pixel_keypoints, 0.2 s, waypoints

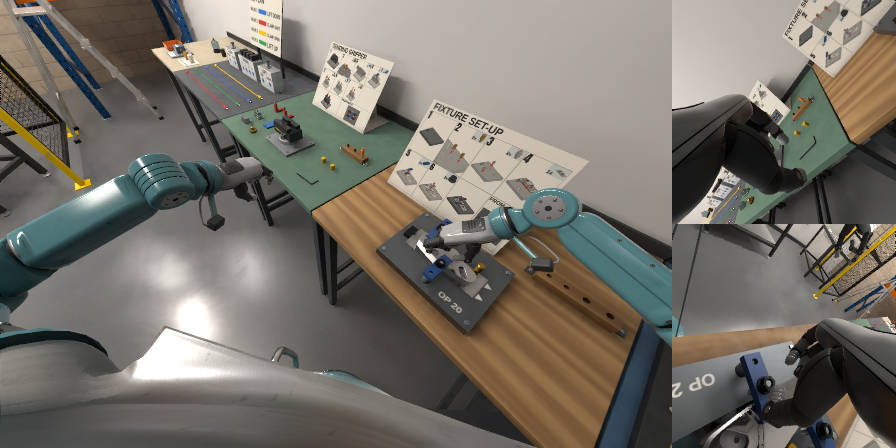R 262 80 543, 0 62 78, -95 -24 19, 19, tips 16 23 106, 17 71 107, 6 44 74. L -188 -88 561, 4 24 97, -64 75 -16, 24, tips 15 -20 124, 15 -74 125, 6 -44 74. Base. Camera 574, 0 -62 -78

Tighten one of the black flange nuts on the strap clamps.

R628502503616550503596545500t500500500i500500500m500500500 L402411500417458499431435501t500500500i500500500m500500499 B500500500
